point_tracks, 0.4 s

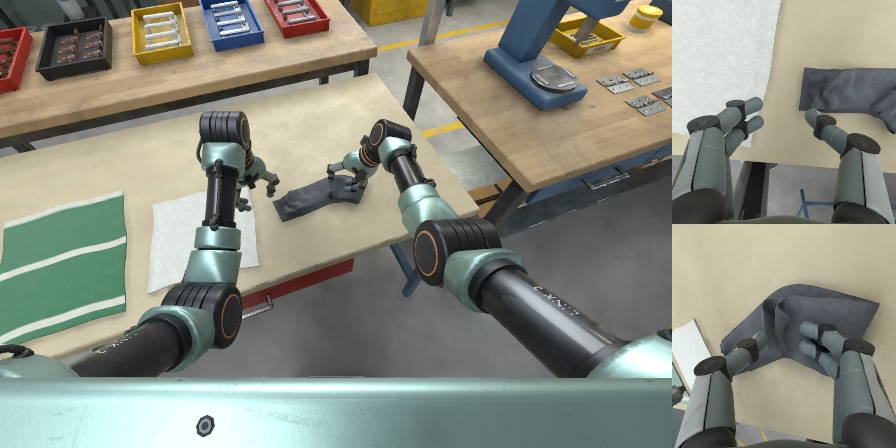R 13 -120 853, -45 28 85, 88 27 38, 35, tips 0 -27 146, 12 25 147, -12 25 147. L -196 -65 751, 1 44 90, 88 -43 20, 46, tips 0 32 145, 12 -31 147, -12 -31 147. Base. Head 0 58. Camera 1509, 0 -53 -85
0: (361.6, 161.6, 0.751)
1: (330.9, 177.6, 0.843)
2: (347.8, 183.9, 0.863)
3: (0.000, -0.027, 0.146)
4: (0.012, 0.025, 0.147)
5: (-0.012, 0.025, 0.147)
10: (243.0, 168.4, 0.643)
11: (268.8, 191.8, 0.758)
12: (244.2, 202.6, 0.745)
13: (0.000, 0.032, 0.145)
14: (0.012, -0.031, 0.147)
15: (-0.012, -0.031, 0.147)
base: (0.000, 0.000, 0.000)
head: (0.001, 1.013)

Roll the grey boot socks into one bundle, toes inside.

0: (374.5, 150.4, 0.701)
1: (340.3, 170.8, 0.791)
2: (359.7, 175.0, 0.815)
3: (0.000, -0.030, 0.146)
4: (0.012, 0.028, 0.147)
5: (-0.012, 0.029, 0.147)
10: (245.0, 168.0, 0.646)
11: (271.0, 192.4, 0.759)
12: (245.5, 201.3, 0.748)
